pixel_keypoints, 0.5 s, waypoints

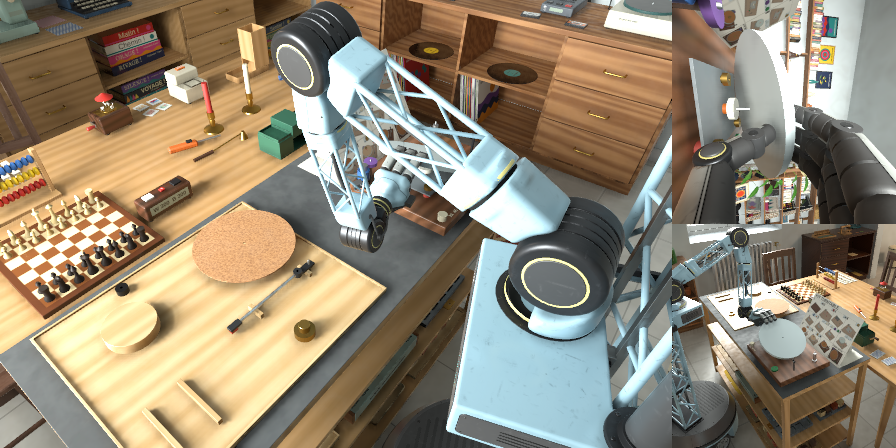R 202 -167 1247, 51 -68 53, -8 -65 -76, 10, tips 0 -22 173, 30 11 178, 0 11 178, -30 12 178. Base. Camera 1709, -1 -74 -67

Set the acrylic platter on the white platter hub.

R554448493571427508573417518t500513496i500484491m500485492r500485492 B500500500
